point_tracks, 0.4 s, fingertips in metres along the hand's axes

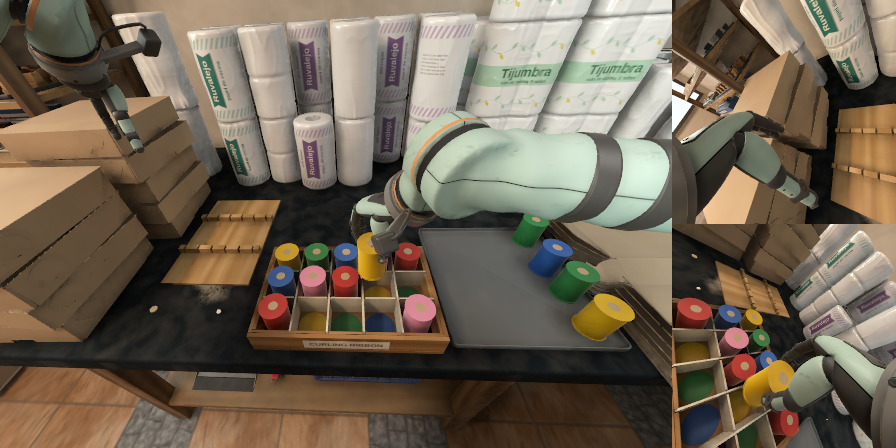R 55 35 396, 6 75 66, -51 -54 67, 41, tips 13 13 105, 18 67 106, 3 68 105. L -336 -139 411, 5 76 65, 72 43 -55, 81, tips 12 10 103, 18 -89 104, 3 -90 105. Base. Head 14 29. Camera 449, -5 -75 -65
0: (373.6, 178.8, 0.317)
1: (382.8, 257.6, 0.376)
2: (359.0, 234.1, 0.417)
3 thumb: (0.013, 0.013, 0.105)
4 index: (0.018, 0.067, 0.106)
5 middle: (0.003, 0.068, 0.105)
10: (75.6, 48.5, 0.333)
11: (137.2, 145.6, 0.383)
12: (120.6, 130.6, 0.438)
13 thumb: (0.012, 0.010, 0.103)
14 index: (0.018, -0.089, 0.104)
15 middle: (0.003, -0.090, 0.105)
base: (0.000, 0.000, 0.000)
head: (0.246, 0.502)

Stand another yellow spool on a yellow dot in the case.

0: (306.4, 201.4, 0.292)
1: (326.6, 277.1, 0.357)
2: (307.6, 259.2, 0.384)
3 thumb: (0.014, 0.030, 0.102)
4 index: (0.017, 0.055, 0.104)
5 middle: (0.004, 0.062, 0.104)
10: (75.3, 48.4, 0.332)
11: (137.1, 145.6, 0.383)
12: (120.4, 130.6, 0.438)
13 thumb: (0.012, 0.010, 0.104)
14 index: (0.018, -0.089, 0.105)
